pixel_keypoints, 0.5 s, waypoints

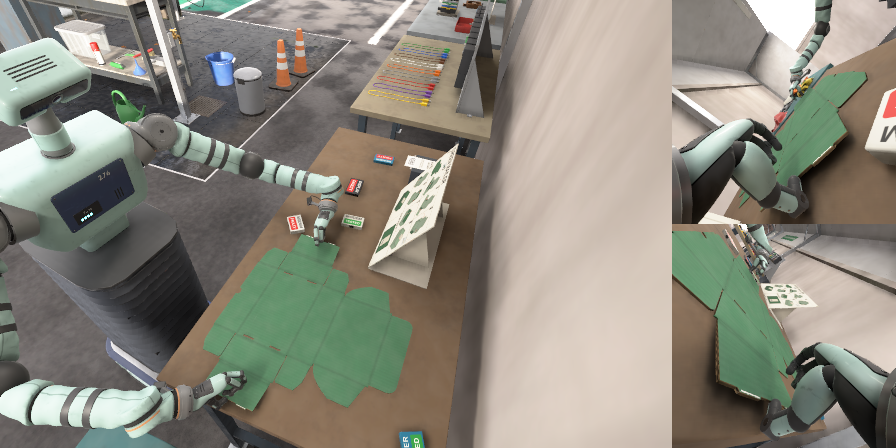R -237 402 817, 45 59 67, 73 -67 10, 25, tips 13 14 90, 13 65 91, 5 36 62. L -54 69 1143, -5 96 26, 18 -25 95, 26, tips 14 -13 90, 13 -65 91, 5 -36 62. Base. Camera 1695, 4 -69 -72

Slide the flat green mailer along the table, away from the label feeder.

R348734490380762492392745491t503502499i500500500m500500500 L472479491472529486469535494t501498500i500500500m500500500 B500500500
